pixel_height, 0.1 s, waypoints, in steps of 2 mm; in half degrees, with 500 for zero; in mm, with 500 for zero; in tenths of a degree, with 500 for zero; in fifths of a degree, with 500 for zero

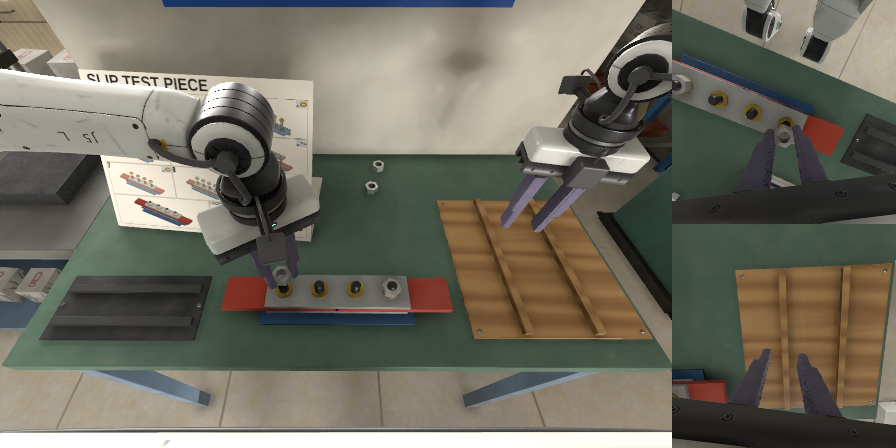R 321 395 309, 0 100 0, 98 0 -19, 40. L -85 408 214, 0 100 1, -87 0 -50, 26. Base. Head 0 53. Camera 1309, 0 80 61, 100 0 0

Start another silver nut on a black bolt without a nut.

R522219457500501500500 L280276449499498500474 B500500500 E501500
